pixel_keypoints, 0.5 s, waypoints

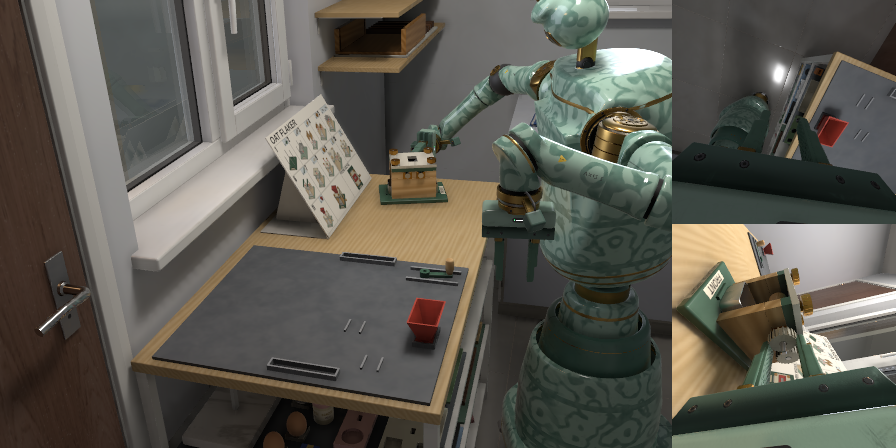R 236 -192 1991, -43 41 -81, -5 -90 -43, 33. L 296 80 1117, 6 90 42, -98 -3 21, 38. Base. Camera 772, -5 -90 -43

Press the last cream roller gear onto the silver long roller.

R592385495579414494579394496 L680472500 B500500499
